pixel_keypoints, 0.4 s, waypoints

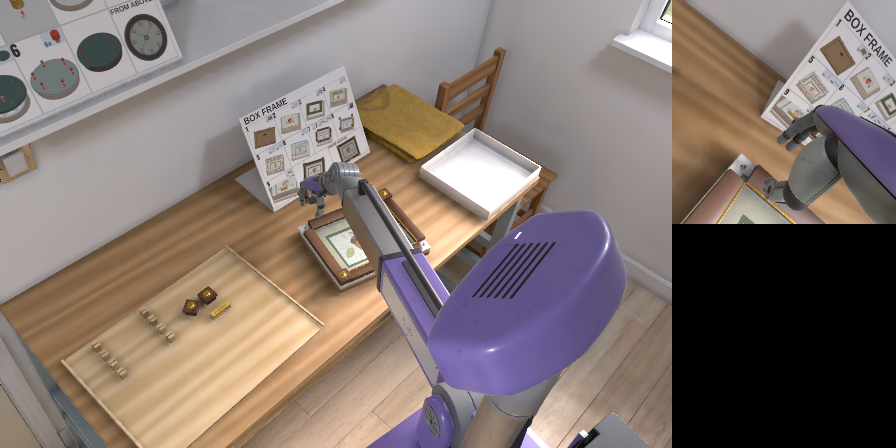R -70 -47 1798, -6 68 73, -60 -61 52, 46, tips 15 17 122, 24 78 123, 6 78 123, -8 31 78, -18 32 70. Base. Camera 1390, 6 -68 -73

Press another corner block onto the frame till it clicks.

R428459460436518461420494463t500500500i500501500m500500500r500500500l500500500 B500500500
